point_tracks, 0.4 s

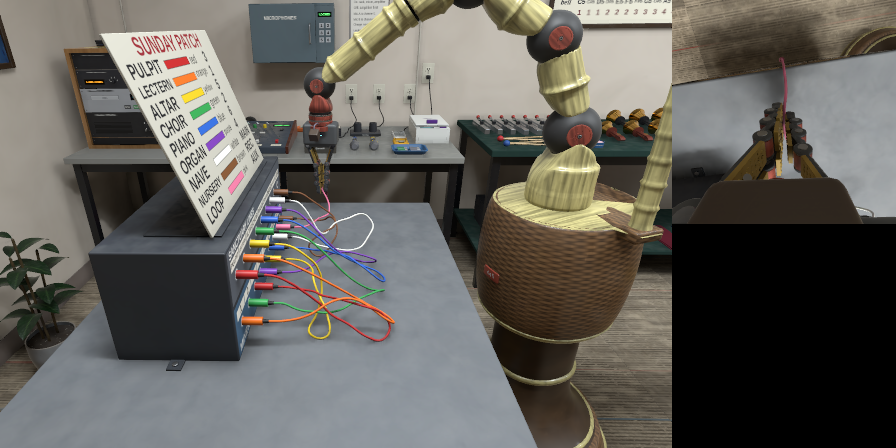R -38 -111 1227, 1 90 44, 99 5 -13, 2. Base. Camera 494, -1 -91 -42
0: (320.4, 143.0, 1.175)
1: (317.9, 184.0, 1.229)
2: (325.4, 184.2, 1.226)
base: (0.000, 0.000, 0.000)

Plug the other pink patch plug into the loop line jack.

0: (320.7, 122.0, 1.115)
1: (318.7, 166.1, 1.168)
2: (325.9, 166.3, 1.165)
